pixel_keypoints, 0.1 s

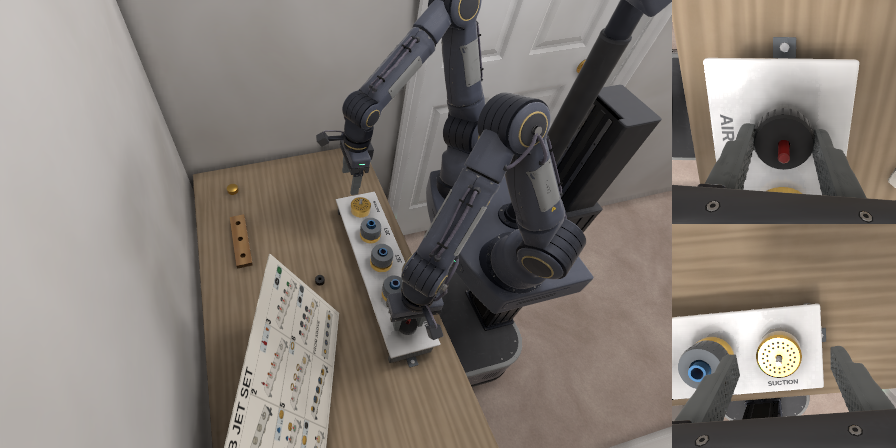R 39 -121 1106, -9 62 78, -25 -77 59, 73. L 169 232 959, 0 61 79, -98 14 -11, 46. Base. Camera 1812, 0 -61 -79

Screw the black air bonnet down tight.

R519381500 L578610500554649501587641501 B500500500
